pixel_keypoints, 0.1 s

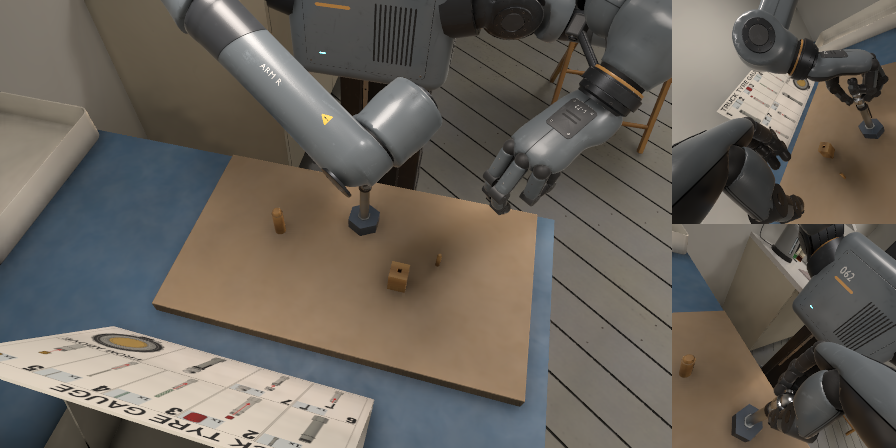R 42 -78 753, 3 59 81, -16 -80 59, 16, tips 17 29 124, 25 61 125, 6 62 125, -14 43 56. L 228 -45 627, -1 60 80, 85 -41 32, 44, tips 17 -16 124, 26 -77 125, 6 -77 125, -13 -40 67. Camera 726, -3 -58 -81

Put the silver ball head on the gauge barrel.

R527329504531437499522409503t500499500i500501500m500503500r500500500 L713335500699429501659462499t500500500i500500500r500500499
